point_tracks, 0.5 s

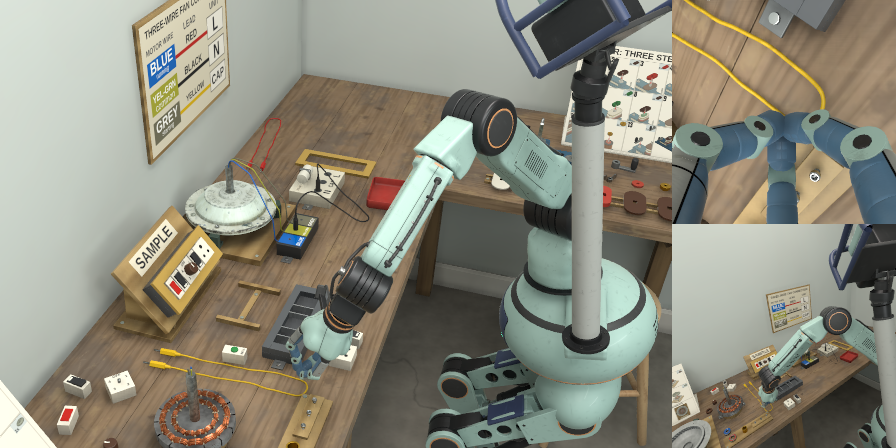R -63 265 1465, -44 65 62, 85 53 4, 0, tips 0 -7 146, 5 4 146, -7 2 145. Base. Camera 1894, 3 -82 -57
0: (329.2, 329.1, 1.390)
1: (296.6, 363.3, 1.464)
2: (305.8, 368.9, 1.465)
3: (0.000, -0.007, 0.146)
4: (0.005, 0.004, 0.146)
5: (-0.007, 0.002, 0.145)
base: (0.000, 0.000, 0.000)

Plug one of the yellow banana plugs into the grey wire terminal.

0: (291.0, 310.6, 1.394)
1: (248.3, 336.3, 1.465)
2: (270.0, 352.1, 1.471)
3: (0.000, -0.024, 0.146)
4: (0.021, 0.012, 0.147)
5: (-0.020, 0.013, 0.147)
